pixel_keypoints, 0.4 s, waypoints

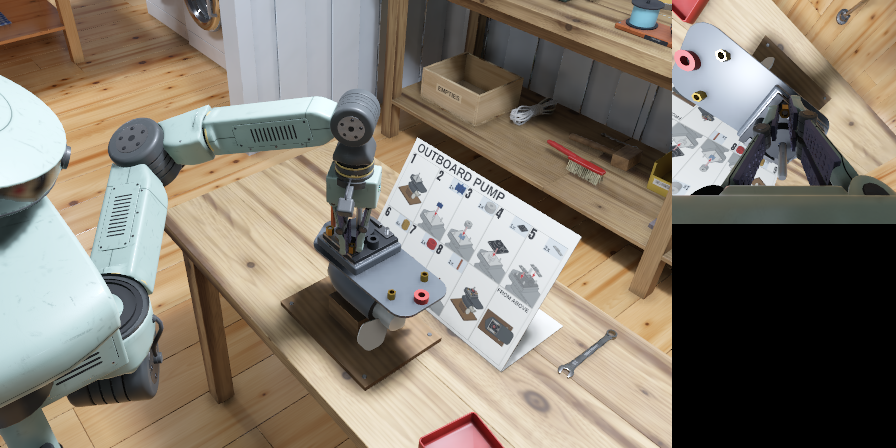R 29 29 1149, 0 78 63, -98 -13 16, 12. Base. Camera 1008, 0 -78 -63

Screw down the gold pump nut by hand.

R516440499528526499502519502 B500500500
